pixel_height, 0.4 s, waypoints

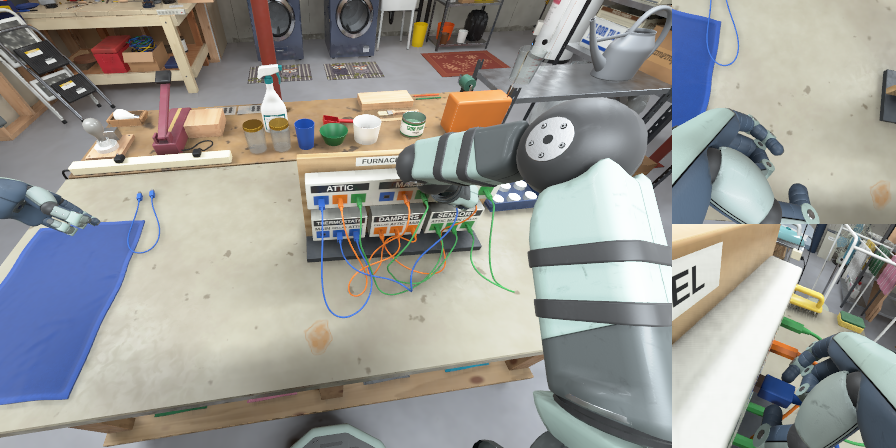R 286 481 495, 4 88 48, 100 0 -8, 14, tips 12 21 90, 14 58 92, 6 37 58, -8 35 51. L -373 329 286, 81 57 -10, 44 -72 -54, 19, tips 14 -17 90, 14 -62 91, 5 -36 63, -9 -34 55. Base. Head -7 49. Camera 677, 0 75 66, 100 0 0

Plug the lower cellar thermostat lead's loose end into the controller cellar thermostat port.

R454203197501480500498t501501500i500499499m500499505r500499505 L095223349t499500500i500500500m500500500r500500500 B500500500
